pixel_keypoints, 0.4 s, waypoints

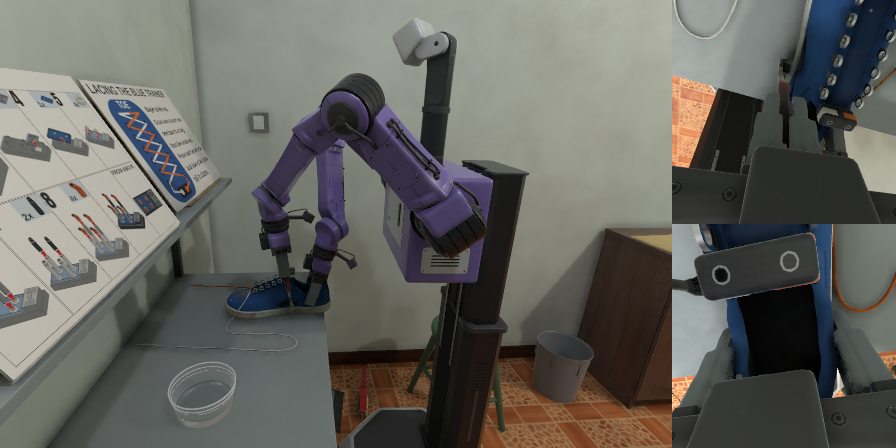R -76 204 1045, -31 91 27, -10 -31 94, 72. L -137 123 941, 9 91 41, -27 -37 89, 9. Base. Camera 567, 2 -95 -31

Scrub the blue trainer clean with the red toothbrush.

R485552502474617506473596497 L432507494431566487433571497 B500500500
